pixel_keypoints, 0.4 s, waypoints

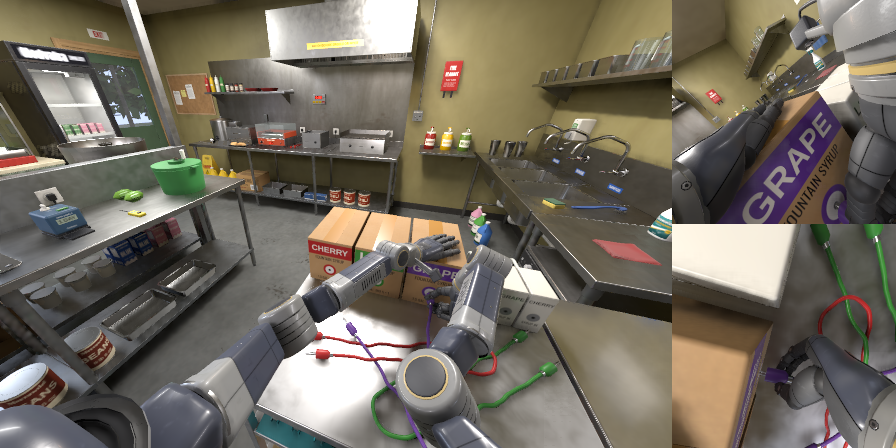R 286 232 673, -55 25 80, 50 87 7, 11, tips 13 34 123, 22 61 125, 6 58 125, -10 43 55, -22 42 51. L 324 134 724, 44 61 66, -70 69 -17, 29, tips 54 -105 75, 27 -144 97, 5 -153 102, -18 -145 97, -39 -121 88. Base. Camera 591, 0 -87 -49

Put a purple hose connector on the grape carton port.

R632606524591601522594609521t509543474i498477489m499478487r500500500l500500500 L590540513592577514602557514t504502500i500500500m500500500r500500500l499498497 B500500500
